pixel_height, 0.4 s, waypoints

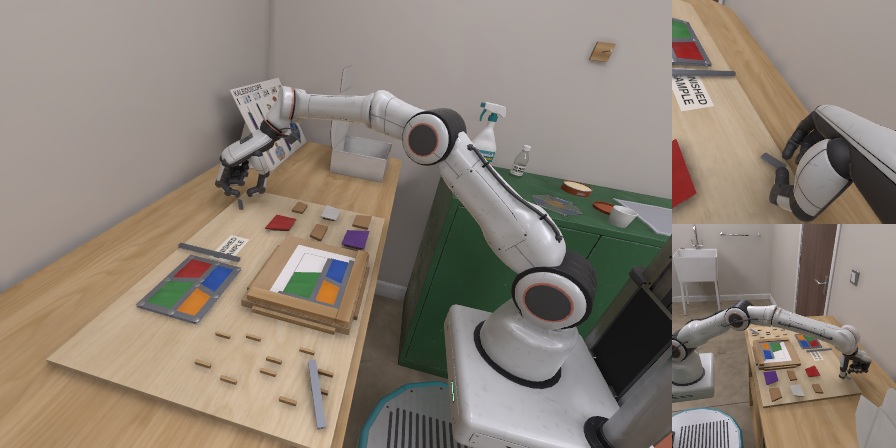R -217 449 857, 1 100 1, -96 1 -28, 5, tips 25 47 155, 25 86 156, 9 62 105, -14 57 94, -30 56 85. Base. Camera 484, 6 51 86, 99 -12 0

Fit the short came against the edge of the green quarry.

R241195032500498502500t500500500i500500500m500501500r500500501l501500500 B500500500
